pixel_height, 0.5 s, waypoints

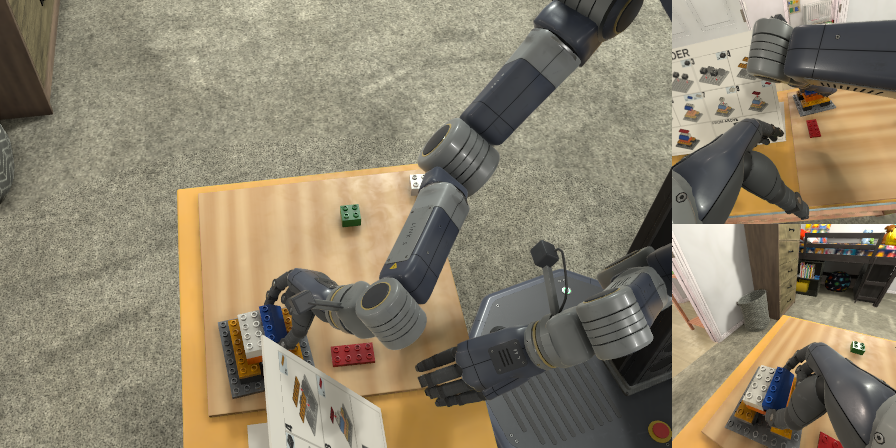R -91 1020 563, -55 82 -14, -25 0 97, 40, tips 15 8 125, 15 81 125, 6 45 63, -10 43 56, -22 42 51. L 168 984 492, -16 91 39, 92 0 38, 96, tips 15 12 123, 21 -106 124, 4 -106 125, -13 -107 122, -28 -104 102. Base. Camera 1103, 0 81 59, 100 0 0

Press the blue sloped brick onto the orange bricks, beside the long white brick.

R274325073501499500485t502516499i501485498m500500500r500500500l501500500 L462355119500500500500 B500500500
